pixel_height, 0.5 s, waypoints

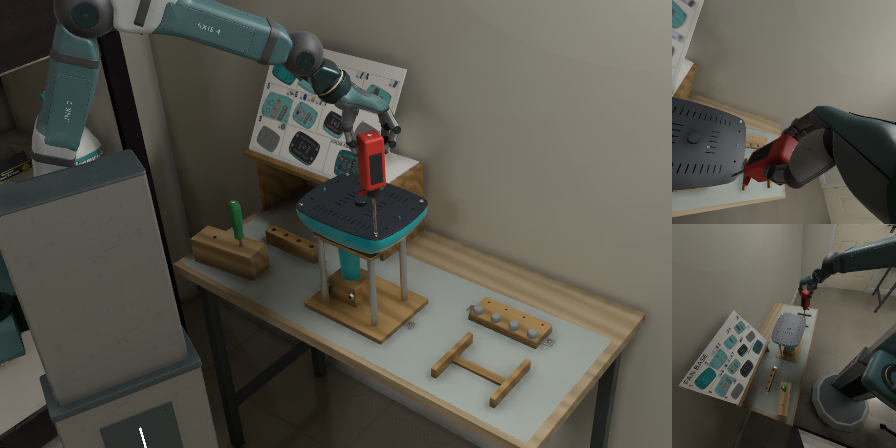R 10 714 1366, 1 100 -5, 96 0 29, 37, tips 17 22 124, 21 73 126, 4 75 126. Base. Camera 1194, -4 54 84, 100 7 0

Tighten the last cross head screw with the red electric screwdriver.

R368151471500500501486t502533489i499479494m500489497
